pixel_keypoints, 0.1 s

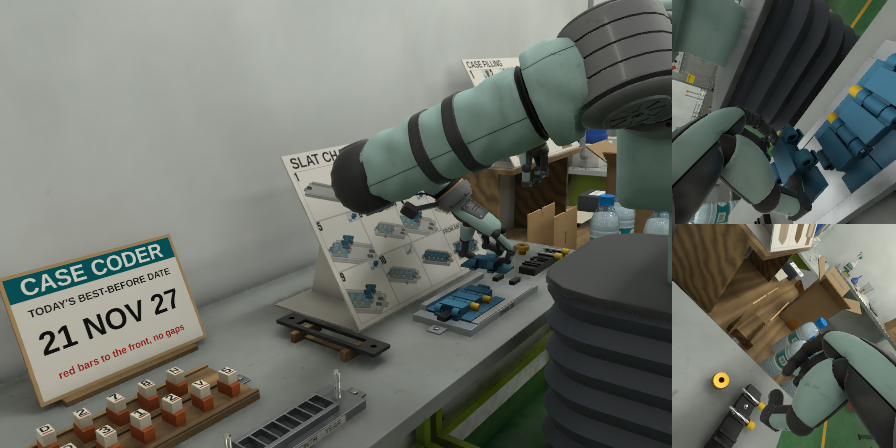R 391 -73 1183, 5 97 25, 66 -22 71, 11, tips 15 23 91, 14 56 92, 6 37 62. L 257 67 1012, 21 88 43, -80 -10 59, 24, tips 13 -15 91, 13 -64 91, 5 -38 53. Base. Camera 395, -5 -97 -25

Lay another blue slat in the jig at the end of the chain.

R697353501691446499699442502t501500500i500500500m500500500 L650477524651567518666570526t501491498i501509497m500500500 B500500500
